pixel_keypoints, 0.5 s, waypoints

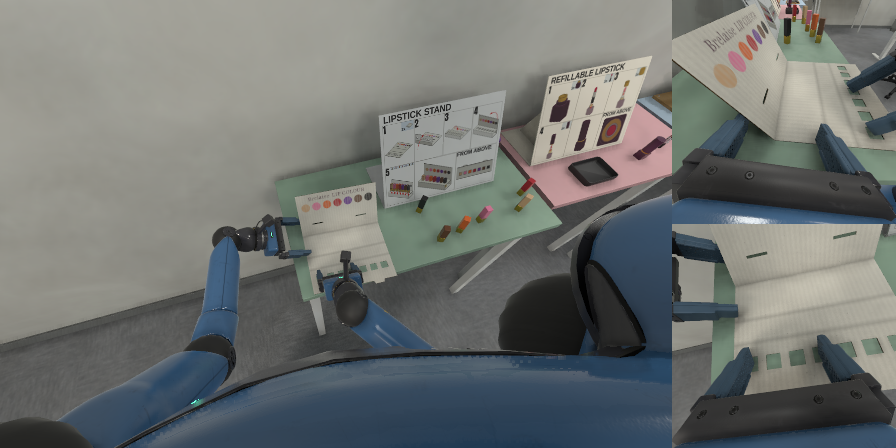R 1 140 826, -16 -19 97, 97 -20 12, 89. L -102 40 876, 86 -1 52, 23 90 -36, 94. Base. Camera 798, 0 -52 -86

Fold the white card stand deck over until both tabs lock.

R506595509484575510514566506 L430522505471548506463493507 B500500500
